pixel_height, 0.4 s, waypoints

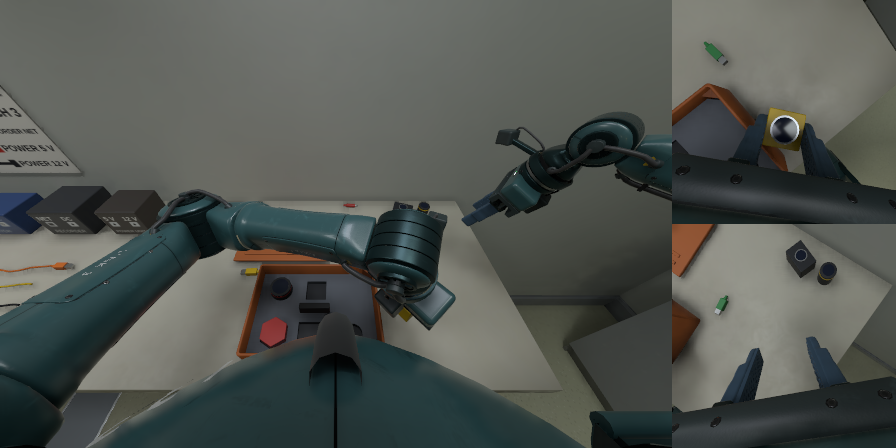R 298 327 352, -29 91 29, 69 -1 73, 52. L 122 365 173, 28 94 20, 63 -2 -78, 39. Base. Head 0 46. Camera 495, 0 72 70, 100 0 0

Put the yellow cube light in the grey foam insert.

R474211169 L355282132502446503489 B500500500 E501499
